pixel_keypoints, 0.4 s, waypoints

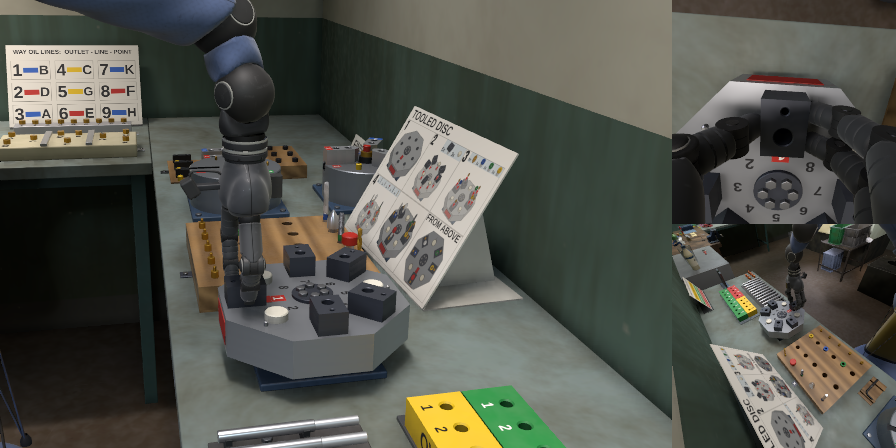R -126 79 1063, -3 94 33, -25 -33 91, 34, tips 0 -29 176, 15 27 178, -15 27 178. Camera 1356, 3 -94 -33

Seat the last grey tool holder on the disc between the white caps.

R409446496412583491406556500t500494500i500506500m500506500
